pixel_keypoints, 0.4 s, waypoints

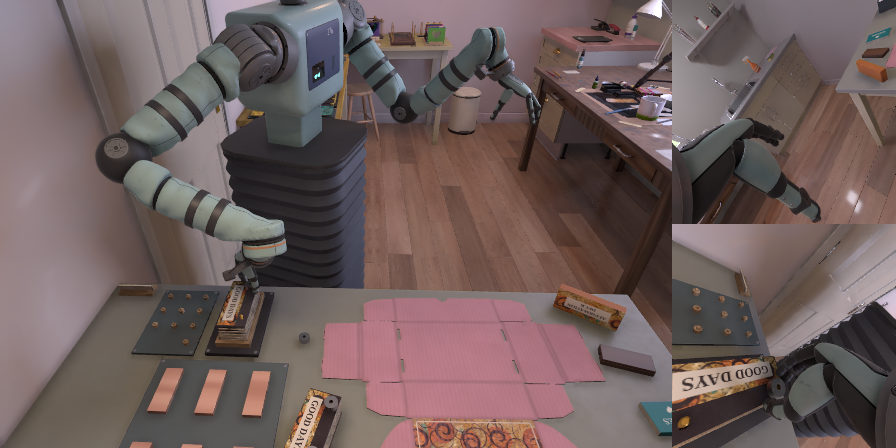R -188 130 914, 3 83 56, -54 -46 71, 31, tips 12 18 104, 20 62 105, 6 62 105. L 467 -277 1096, 2 82 57, -92 -21 34, 81, tips 13 10 103, 18 -89 104, 3 -90 105. Base. Camera 1519, -3 -82 -57

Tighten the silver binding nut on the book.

R406519500427588514403582487t500500500i500500500m500500500 L685272500 B500500500
